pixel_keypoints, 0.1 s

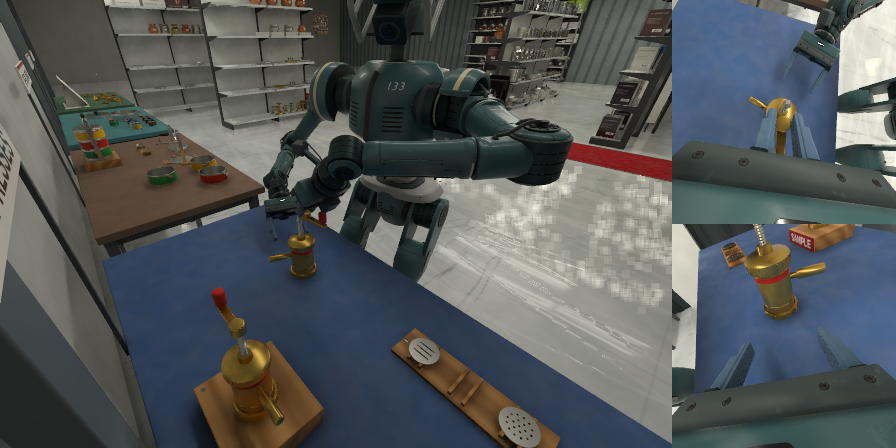R -136 27 904, 32 83 -46, -93 19 -30, 85. L -69 -34 687, -41 38 83, 77 -35 54, 21. Base. Camera 545, -1 -85 -52

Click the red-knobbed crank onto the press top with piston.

R445465500 L485438519470473510463478527 B500500500
